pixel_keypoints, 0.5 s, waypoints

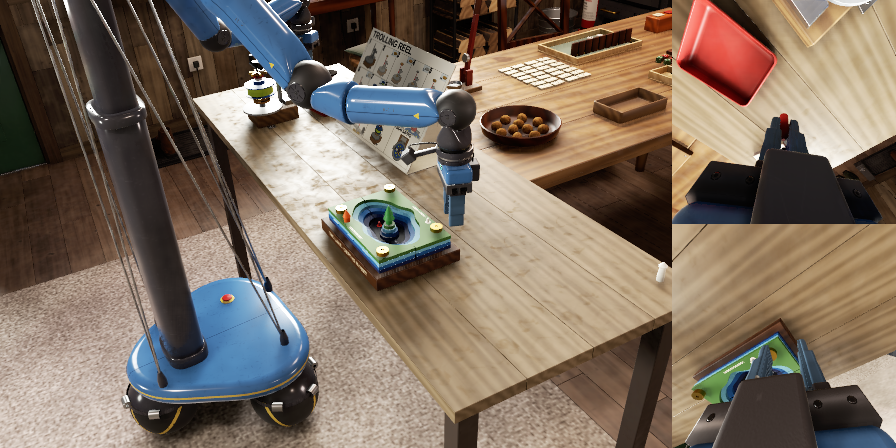R 236 -21 1297, 8 84 54, 6 54 -84, 38. L -99 -521 2158, 9 83 55, -87 -20 44, 13. Base. Camera 830, -8 -84 -54

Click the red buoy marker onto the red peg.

R617405500613473500619495500 L465213500467266499473267501 B476401536
